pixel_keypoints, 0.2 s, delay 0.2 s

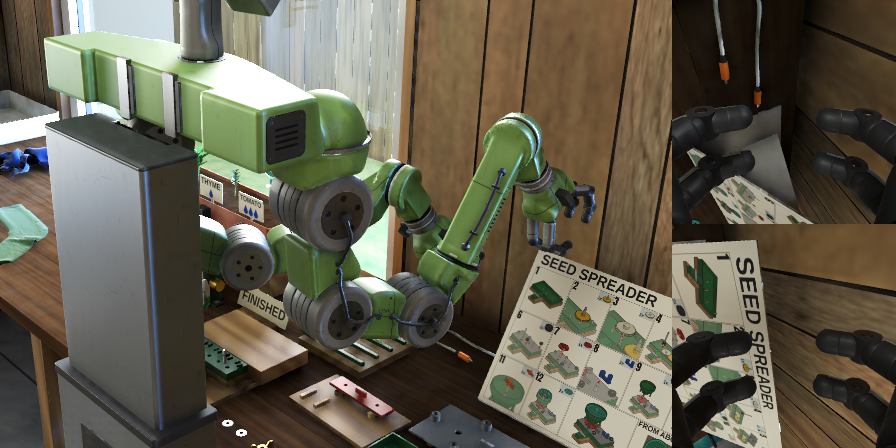R 409 15 1623, 52 57 63, 59 -78 22, 41, tips 19 -28 131, 18 29 131, -18 29 131, -18 -29 131. L 246 107 1806, 53 71 46, 63 -69 35, 41, tips 18 28 130, 18 -29 130, -18 -29 130, -18 29 131. Base. Camera 1798, 2 -92 -40

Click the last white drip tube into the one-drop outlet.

R706450500721533500742489500t500499500i500500501m500500500r500499500 L610541511633603514610631509t500500500i500500500m500499500r500500500 B500500500
